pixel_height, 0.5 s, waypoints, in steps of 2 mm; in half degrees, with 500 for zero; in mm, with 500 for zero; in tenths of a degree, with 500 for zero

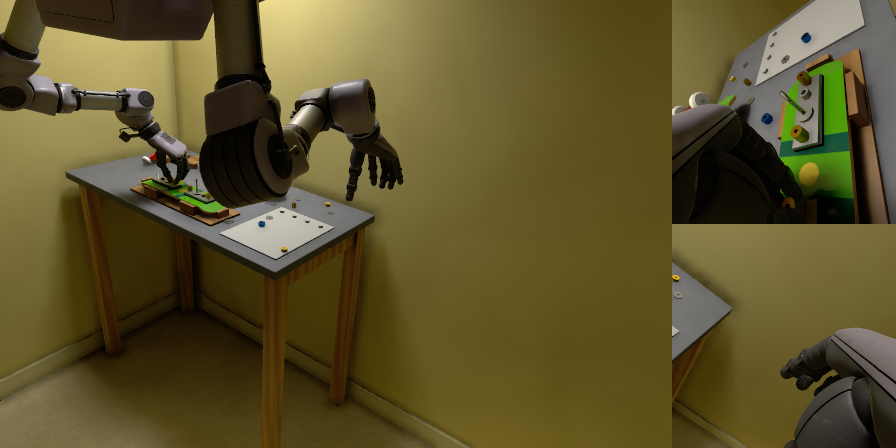R 91 342 916, 0 100 0, 57 0 82, 96, tips 15 -12 123, 26 105 124, 5 106 125, -16 106 122, -40 102 103. L -444 501 1296, 1 99 13, -100 0 8, 5, tips 15 -35 124, 21 -56 126, 5 -55 125, -12 -42 56, -27 -39 51. Base. Camera 1348, 4 43 90, 100 -8 0

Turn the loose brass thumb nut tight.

R364187503 L174177424500425500504t500501500i500498500m500499500r500500501l500500501 B500500500
